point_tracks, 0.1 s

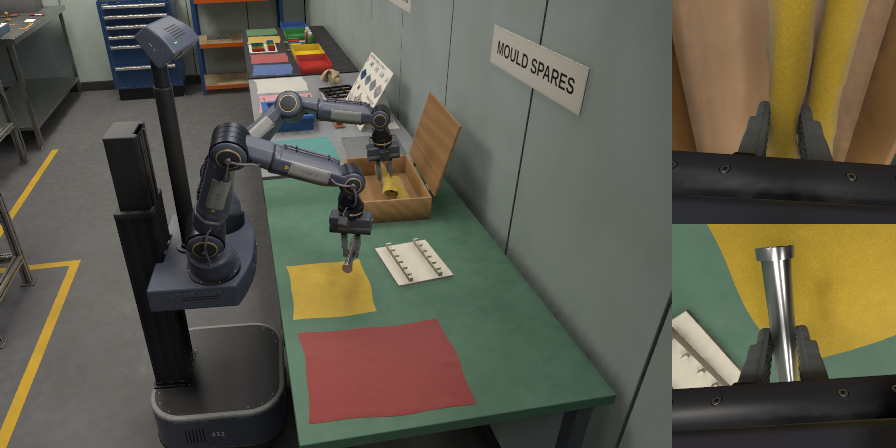R 42 78 1526, 2 86 51, -99 -7 15, 21. L 174 -173 1979, 10 85 51, 99 -14 3, 24. Base. Camera 948, -2 -86 -51
0: (349.9, 213.4, 1.465)
1: (357.6, 251.6, 1.523)
2: (342.8, 250.5, 1.529)
10: (381.6, 143.9, 1.918)
11: (389.7, 174.0, 1.980)
12: (377.6, 175.7, 1.979)
base: (0.000, 0.000, 0.000)

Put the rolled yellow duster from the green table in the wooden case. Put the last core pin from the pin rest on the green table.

0: (349.9, 212.9, 1.464)
1: (353.8, 250.9, 1.524)
2: (346.6, 250.4, 1.527)
10: (382.2, 144.5, 1.918)
11: (388.9, 174.9, 1.980)
12: (379.6, 176.2, 1.979)
